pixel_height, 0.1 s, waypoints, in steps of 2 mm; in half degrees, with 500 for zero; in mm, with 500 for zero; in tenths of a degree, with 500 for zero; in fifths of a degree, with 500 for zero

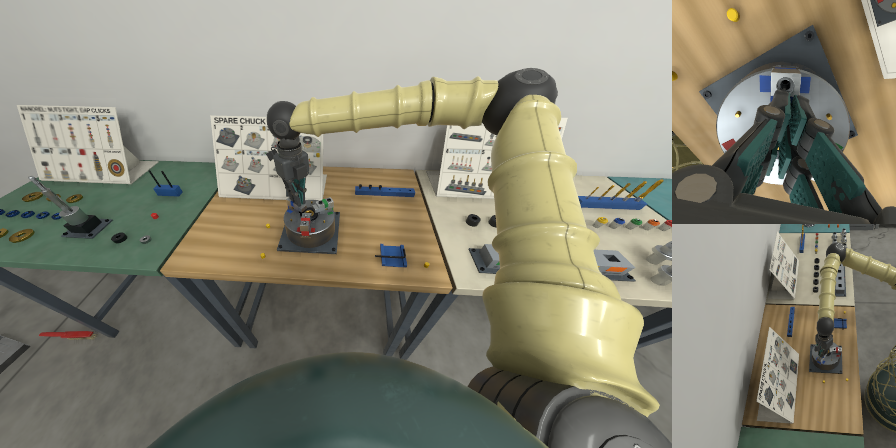R -122 437 555, 0 100 0, 75 0 66, 3. Base. Head -15 45. Camera 1426, 0 71 71, 100 0 0

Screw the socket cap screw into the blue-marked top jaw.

R296197495500598500497 B500500500 E505498
